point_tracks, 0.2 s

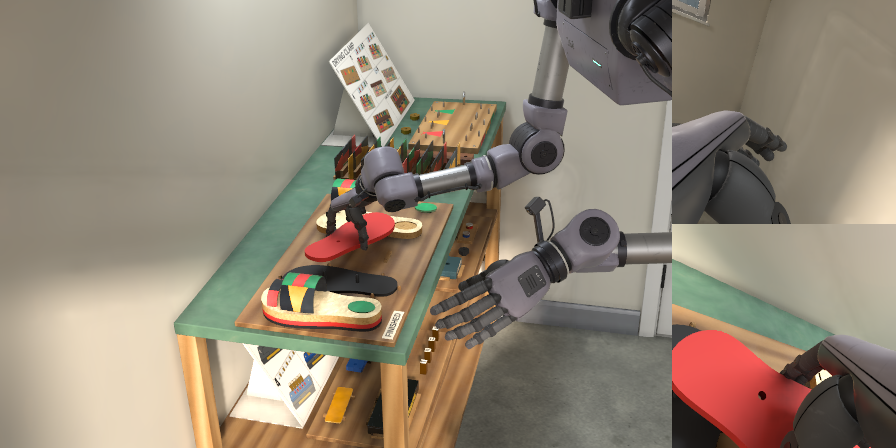R 27 32 1959, 7 88 47, -72 -28 64, 84, tips 15 0 125, 25 98 127, 5 100 125, -12 42 56, -28 39 51. L 176 114 1305, -77 38 52, 42 -31 85, 96, tips 15 12 123, 26 -105 124, 5 -106 125, -16 -106 122, -40 -102 103. Base. Camera 1010, -6 -89 -46
0: (343.9, 188.9, 1.903)
1: (364.2, 244.0, 1.926)
2: (330.7, 230.3, 1.992)
3: (0.015, 0.000, 0.125)
4: (0.025, 0.098, 0.127)
5: (0.005, 0.100, 0.125)
6: (-0.012, 0.042, 0.056)
7: (-0.028, 0.039, 0.051)
10: (523.6, 271.4, 1.242)
11: (464.4, 284.9, 1.354)
12: (440.6, 315.0, 1.255)
13: (0.015, 0.012, 0.123)
14: (0.026, -0.105, 0.124)
15: (0.005, -0.106, 0.125)
16: (-0.016, -0.106, 0.122)
17: (-0.040, -0.102, 0.103)
base: (0.000, 0.000, 0.000)

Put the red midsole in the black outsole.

0: (343.7, 190.2, 1.891)
1: (364.7, 242.3, 1.927)
2: (329.3, 235.4, 1.966)
3: (0.015, 0.015, 0.125)
4: (0.025, 0.095, 0.127)
5: (0.005, 0.088, 0.126)
7: (-0.027, 0.039, 0.052)
10: (523.4, 271.3, 1.242)
11: (464.3, 284.9, 1.354)
12: (440.5, 314.9, 1.255)
